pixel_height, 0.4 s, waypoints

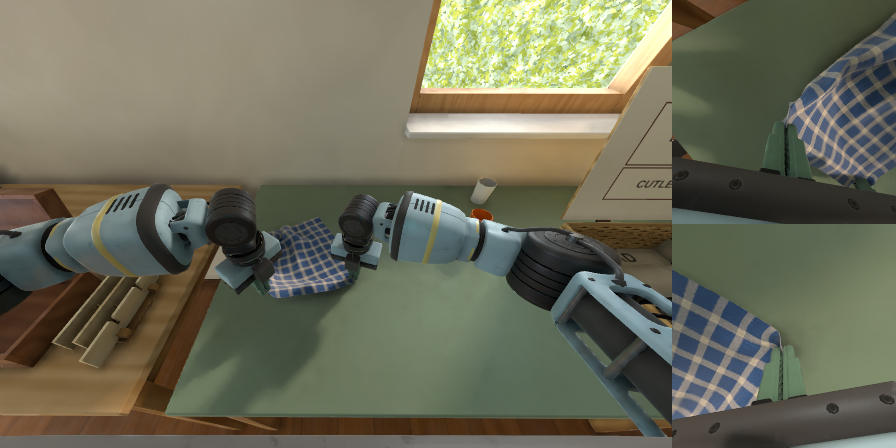R 48 516 333, 0 100 0, 95 0 -31, 2. L -160 444 252, 0 100 -1, 59 1 81, 2. Base. Head 0 45. Camera 529, 0 70 71, 100 0 0

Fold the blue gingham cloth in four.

R356268033500505500499 L262277102500502500502 B500500500 E501500
